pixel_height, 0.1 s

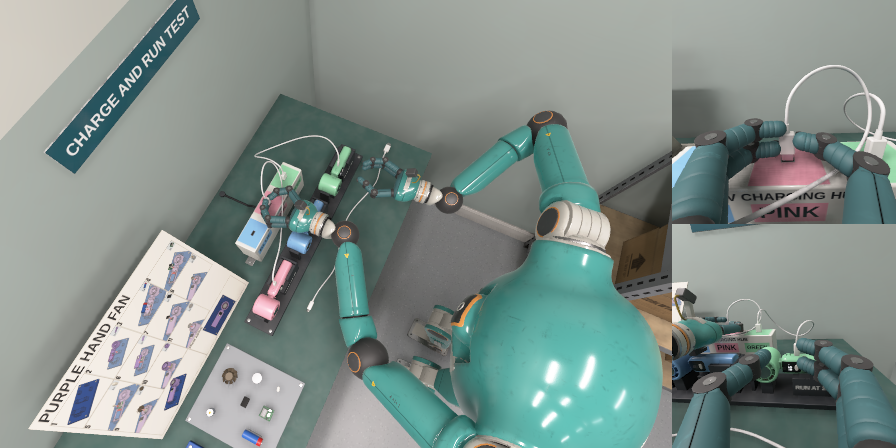R 86 881 472, -94 -1 34, 34 0 94, 27, tips 0 -23 146, 12 22 147, -12 22 146. L -182 885 391, -91 5 42, 42 9 90, 8, tips 0 17 129, 12 -6 130, -12 -10 131. Base. Camera 1012, 1 94 35, 100 -1 0

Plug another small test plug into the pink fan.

R364172131500500500501t500500500i500500500m500500500 L264200122500500500492t500491495i500508496m500508495 B500500500
